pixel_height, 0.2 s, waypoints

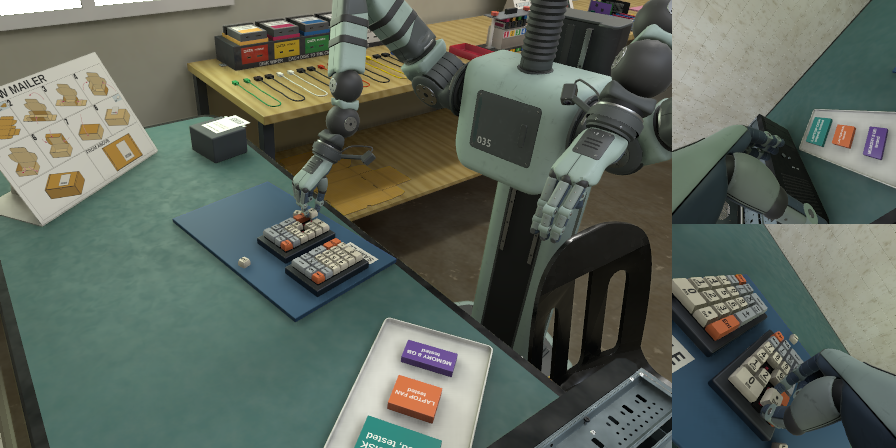R -43 622 1008, -1 100 1, -74 0 -67, 7, tips 12 25 105, 13 52 106, 5 37 58, -8 34 51. L 299 377 609, 0 100 0, 74 0 67, 81, tips 13 10 103, 18 -89 104, 3 -89 105, -11 -90 102. Base. Camera 686, 1 55 84, 100 -2 0

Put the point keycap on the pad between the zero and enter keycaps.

R310214052500501500501t500499500i500501500m500500500r500500500 L558213309500500500500 B500500500
